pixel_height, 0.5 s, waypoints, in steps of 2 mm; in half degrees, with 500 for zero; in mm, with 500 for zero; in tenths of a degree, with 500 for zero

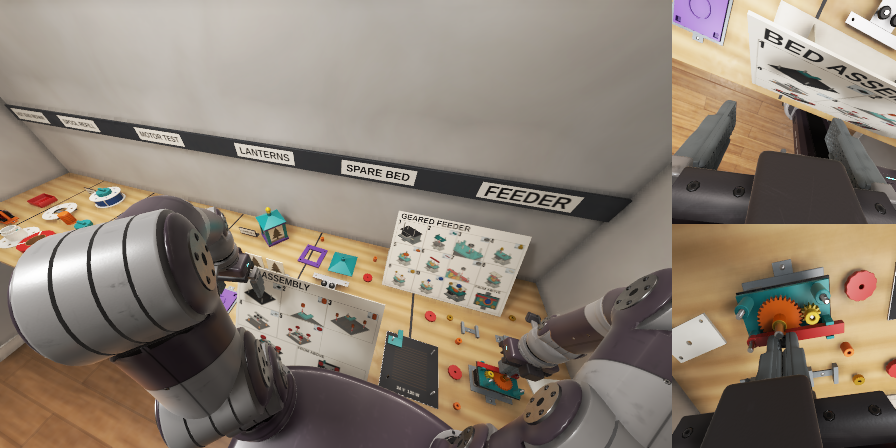R 460 695 173, 1 100 0, -95 1 31, 6. L -244 515 303, 0 100 1, 100 0 -9, 94. Base. Camera 1586, 0 69 73, 100 0 0

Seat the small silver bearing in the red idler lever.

R508365453500500501502 L240288536500502501500 B500500500
